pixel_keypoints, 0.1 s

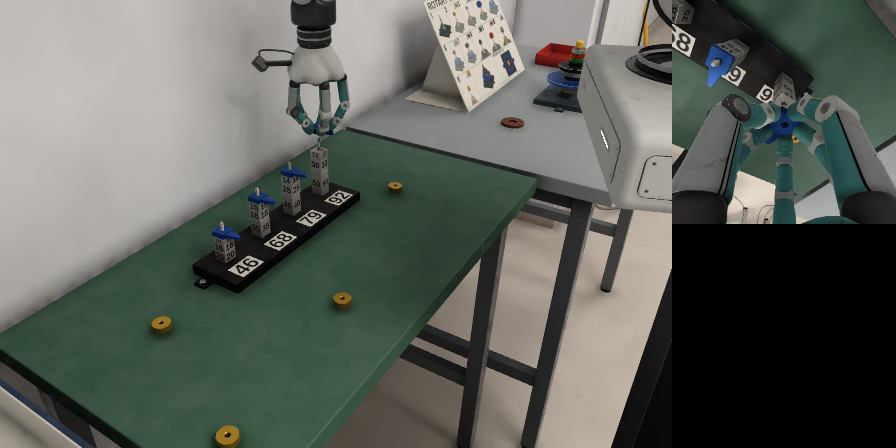R -34 -184 1126, 2 85 53, 79 -34 51, 21, tips 0 -19 145, 18 -6 146, 10 14 145, -11 16 146, -19 -7 146. Base. Camera 599, -2 -85 -53

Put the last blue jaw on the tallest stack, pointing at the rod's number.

R480264503477360506488355500t500515491i478508486m490481487r512481486l520509488 B500500500
